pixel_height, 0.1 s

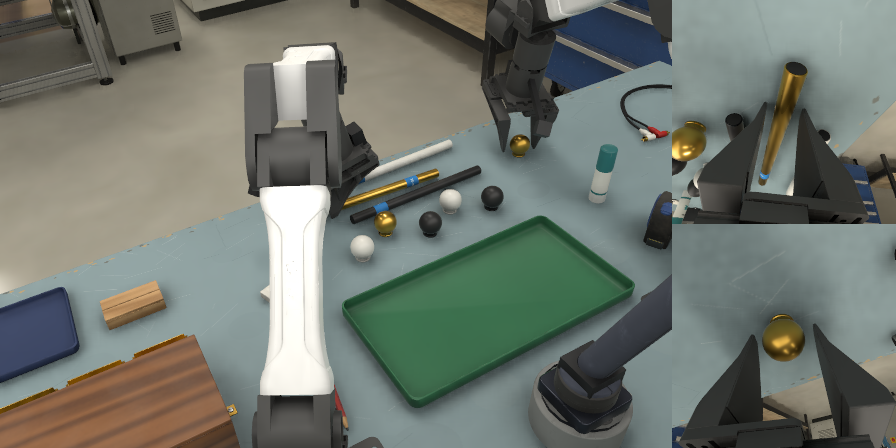R 283 595 922, -6 98 20, -99 -3 -13, 53. L -54 601 779, 23 97 11, -42 -1 91, 32. Camera 614, -4 63 77, 100 7 0

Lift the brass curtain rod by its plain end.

R519145016500500500500 L328206013499500500474
